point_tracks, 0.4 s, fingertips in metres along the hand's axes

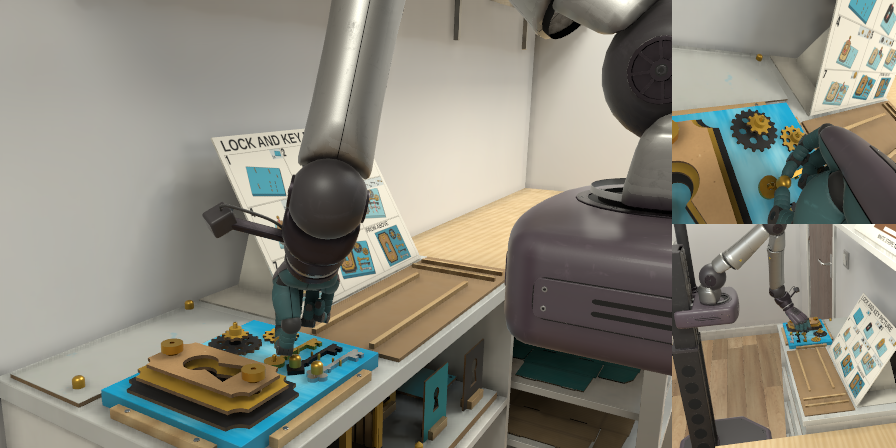R -64 151 760, -14 97 20, -11 -21 97, 2, tips 18 34 106, 18 59 108, 7 44 67, -10 42 60, -21 40 54. Base. Camera 346, 0 -98 -22
0: (293.8, 252.6, 0.736)
1: (281.3, 353.7, 0.749)
2: (280.7, 346.0, 0.771)
3 thumb: (0.018, 0.034, 0.106)
4 index: (0.018, 0.059, 0.108)
5 middle: (0.007, 0.044, 0.067)
6 ring: (-0.010, 0.042, 0.060)
7 little: (-0.021, 0.040, 0.054)
base: (0.000, 0.000, 0.000)

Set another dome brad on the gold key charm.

0: (284.3, 260.3, 0.735)
1: (275.7, 361.1, 0.750)
2: (275.3, 354.0, 0.769)
3 thumb: (0.018, 0.037, 0.105)
4 index: (0.019, 0.055, 0.106)
